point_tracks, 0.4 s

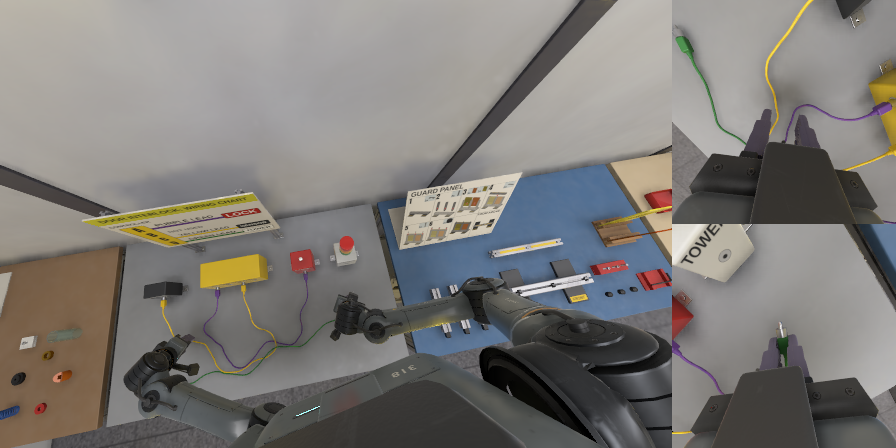R 52 285 830, 8 11 99, 94 32 -11, 14. L -518 413 769, -19 19 96, 53 -81 26, 36. Base. Camera 1761, 0 -31 -95
0: (348.2, 308.6, 0.711)
1: (344.7, 298.2, 0.832)
2: (353.4, 301.5, 0.828)
10: (165.2, 356.9, 0.653)
11: (189.8, 335.7, 0.776)
12: (178.3, 351.2, 0.762)
base: (0.000, 0.000, 0.000)

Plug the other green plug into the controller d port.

0: (350.6, 284.8, 0.749)
1: (345.4, 279.4, 0.868)
2: (350.6, 279.0, 0.869)
10: (139.3, 380.6, 0.648)
11: (163.8, 357.4, 0.769)
12: (156.7, 376.1, 0.752)
